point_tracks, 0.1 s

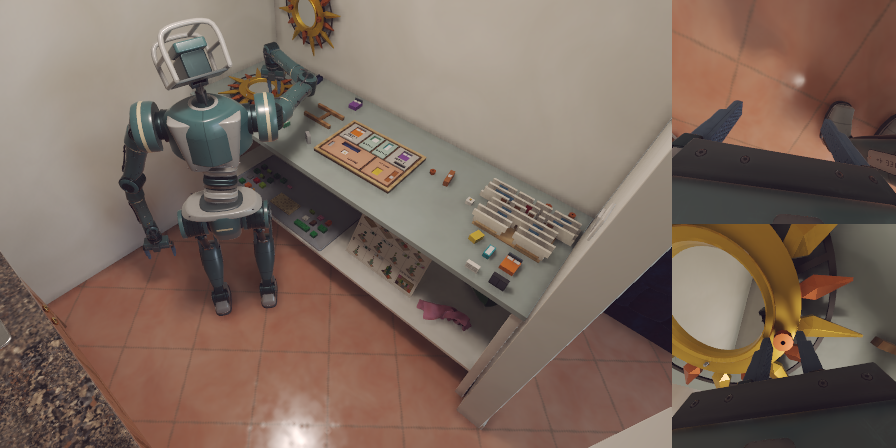R -307 -669 2058, -4 65 76, 99 12 -4, 33. L -878 155 2078, -5 66 75, 98 -12 17, 110. Base. Camera 1996, 4 -66 -75
0: (272.0, 66.9, 1.968)
1: (268.5, 88.8, 2.059)
2: (279.0, 89.9, 2.057)
10: (154.6, 238.7, 1.989)
11: (174.6, 252.1, 2.089)
12: (147.6, 255.5, 2.067)
base: (0.000, 0.000, 0.000)

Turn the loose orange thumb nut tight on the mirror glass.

0: (272.0, 66.9, 1.968)
1: (270.3, 89.6, 2.056)
2: (277.2, 89.2, 2.061)
